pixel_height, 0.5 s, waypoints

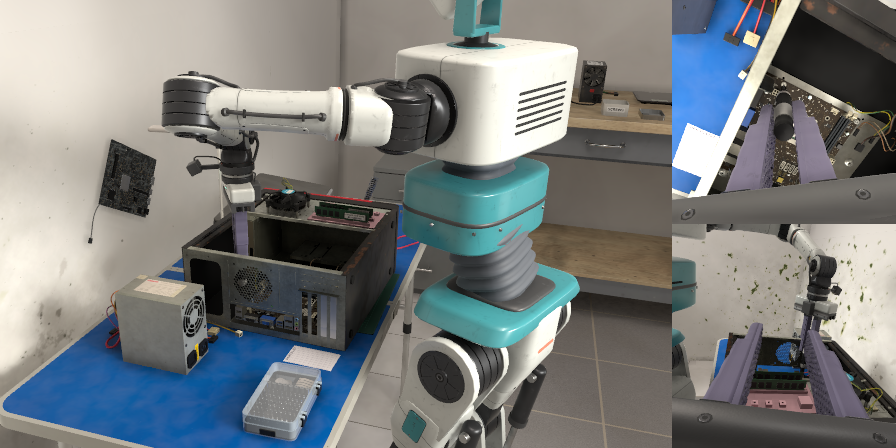R 122 386 1602, -49 -1 -87, -87 0 49, 42. L -192 582 1257, 0 100 0, -28 0 96, 17. Base. Camera 739, 0 38 93, 100 -1 0

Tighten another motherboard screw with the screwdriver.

R382125353 L240255155500500500483 B500500500
